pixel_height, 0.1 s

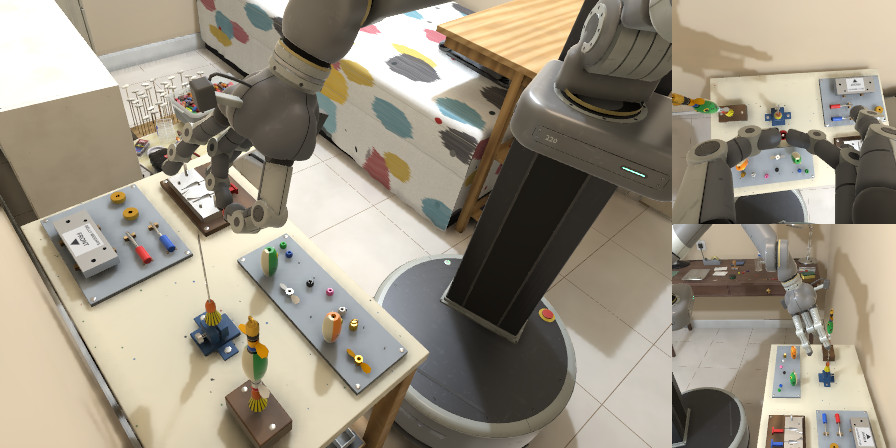R -95 392 397, -42 88 -24, -55 -3 83, 5, tips 0 -16 158, 30 95 176, 0 12 160, -30 94 176. Base. Camera 623, 6 71 70, 100 -9 0

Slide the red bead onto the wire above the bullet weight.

R209215238500513500495t500504498m500492496r500500500 B500500500
